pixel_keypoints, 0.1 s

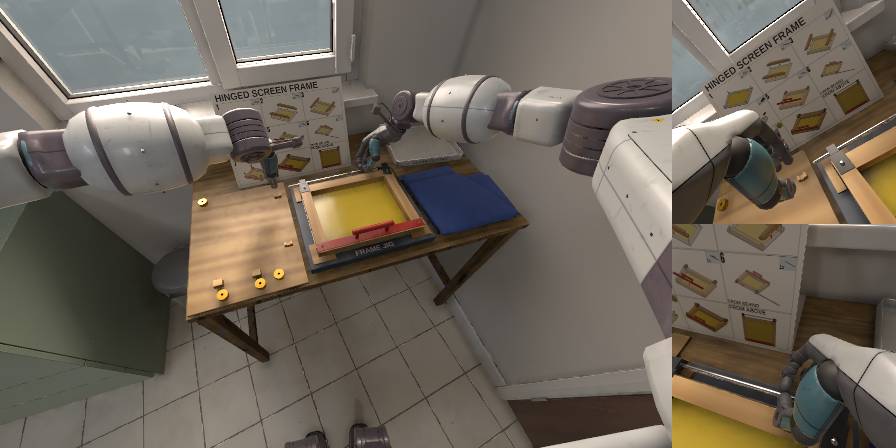R 95 -185 877, -31 90 31, -26 -40 88, 0, tips 26 44 134, 31 66 136, 9 56 78. L -190 -138 744, 1 59 81, 31 77 -56, 22, tips 22 -37 153, 34 -79 155, 9 -79 154. Base. Head -8 54. Camera 642, 0 -59 -80

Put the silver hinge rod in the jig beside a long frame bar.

R538369500528421494525418505t503511494i499489493m500500501 L426379500t500500500i500499500m500500500 B500500500 E500500
